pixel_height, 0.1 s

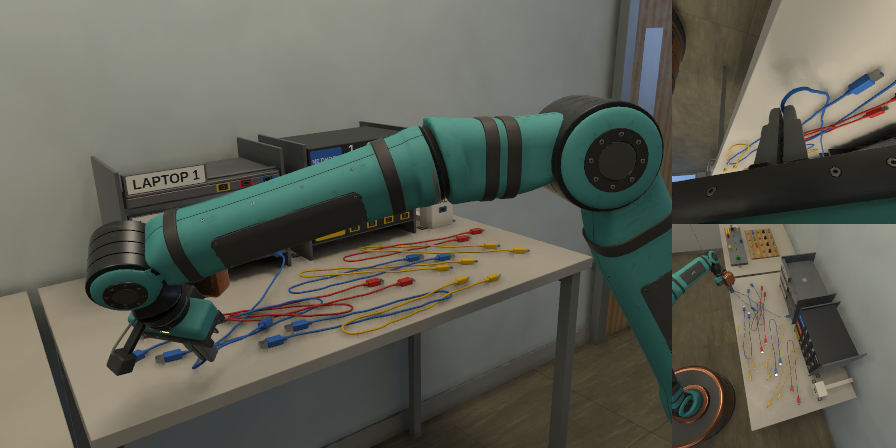R -208 413 738, 20 82 54, -93 0 36, 2. Camera 471, -1 30 96, 100 5 0

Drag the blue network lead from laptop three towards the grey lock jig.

R168373037500507500498
